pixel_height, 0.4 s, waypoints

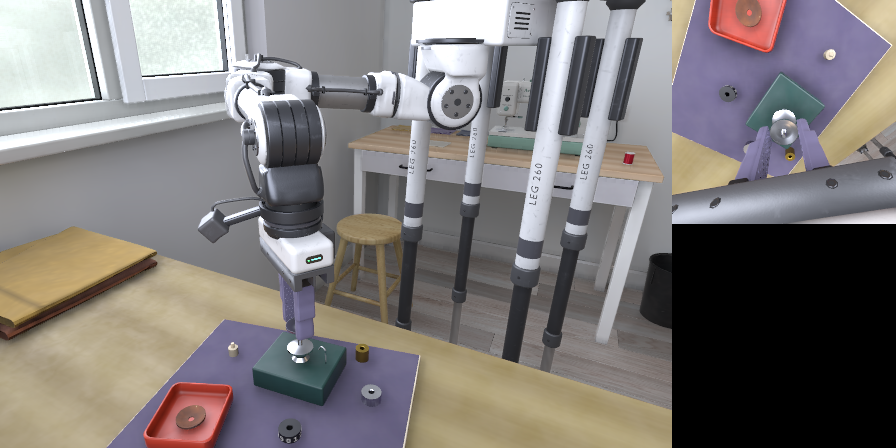R -48 305 437, 1 100 0, -46 1 89, 31. Camera 399, 0 38 92, 100 0 0

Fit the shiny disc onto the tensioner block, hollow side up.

R298336070501500500495
